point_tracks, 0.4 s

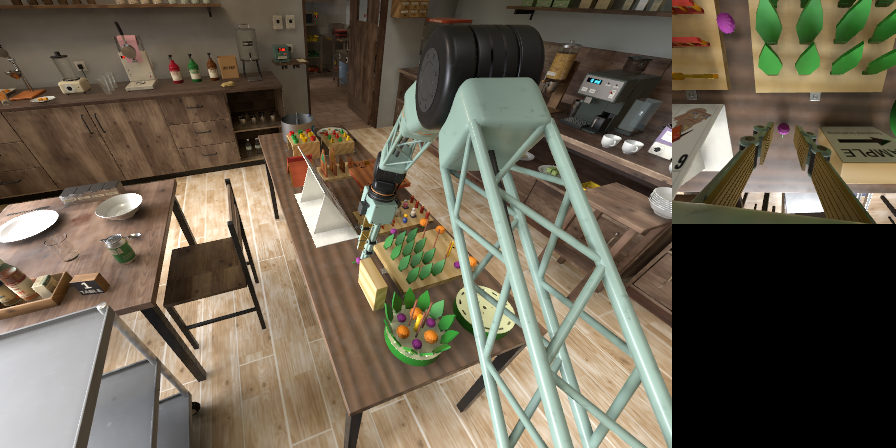R 107 93 1034, -16 78 60, 19 62 -76, 41. Base. Camera 788, 0 -77 -64
0: (371.1, 222.9, 0.962)
1: (361.2, 242.3, 1.057)
2: (365.6, 253.5, 1.011)
base: (0.000, 0.000, 0.000)

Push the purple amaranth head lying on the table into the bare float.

0: (371.1, 225.3, 0.967)
1: (361.2, 244.1, 1.063)
2: (365.5, 255.4, 1.017)
